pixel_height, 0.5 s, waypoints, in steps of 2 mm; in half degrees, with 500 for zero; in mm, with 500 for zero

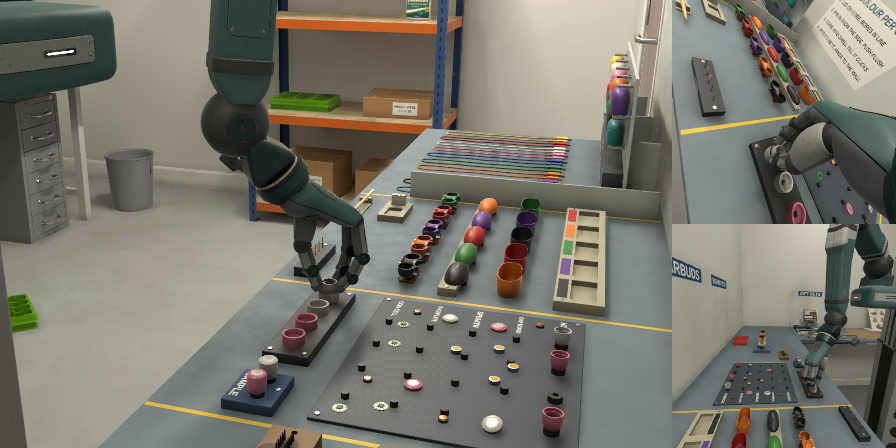R -6 387 939, 1 100 0, 95 -1 31, 12, tips 15 32 125, 21 59 126, 4 58 126. Camera 1227, 0 32 95, 100 -1 0

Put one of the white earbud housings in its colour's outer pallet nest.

R328278419500500500517t500494499i500508500m500512500
